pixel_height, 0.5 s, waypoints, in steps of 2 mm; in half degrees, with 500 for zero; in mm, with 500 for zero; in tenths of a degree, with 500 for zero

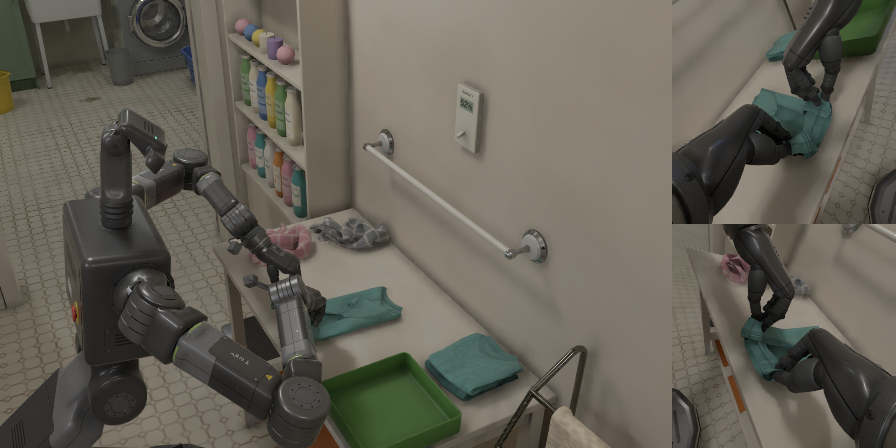R -114 1034 1317, -12 98 18, 40 -11 91, 0, tips 15 38 125, 20 52 126, 4 54 125, -12 47 122, -28 49 110. L -151 1034 1417, 3 99 -14, -98 5 18, 0, tips 15 -42 125, 23 -55 127, 4 -51 125, -13 -47 122, -28 -49 109. Base. Camera 1841, -1 50 86, 100 2 0

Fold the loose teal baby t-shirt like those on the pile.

R298317406500500500500t504535483i499480491m500493497r499500500l500500500 L285293407498503499500t504467483i496521490m501509496r500500500l500500500 B500500500
